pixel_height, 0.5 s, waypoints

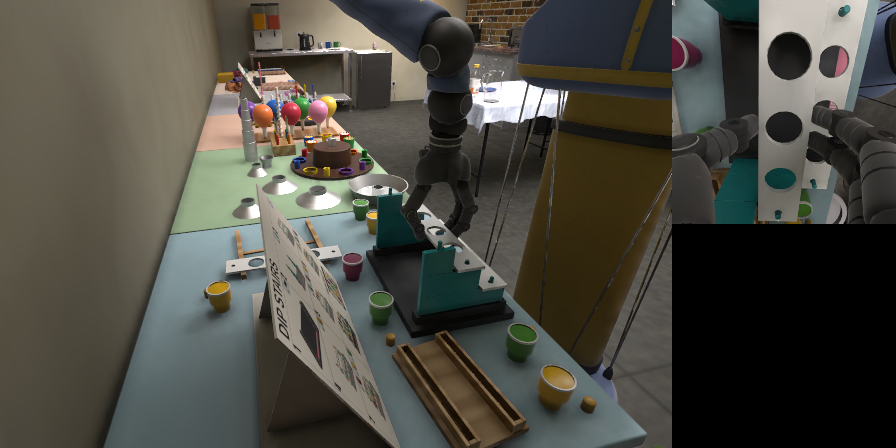R 204 399 709, 1 100 2, 97 -2 23, 49, tips 0 -36 176, 15 36 178, -15 36 178. Base. Camera 543, -1 47 88, 100 3 0

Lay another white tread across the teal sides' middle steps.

R435231137500500500485t500511497i500492498m500493498 B500500500
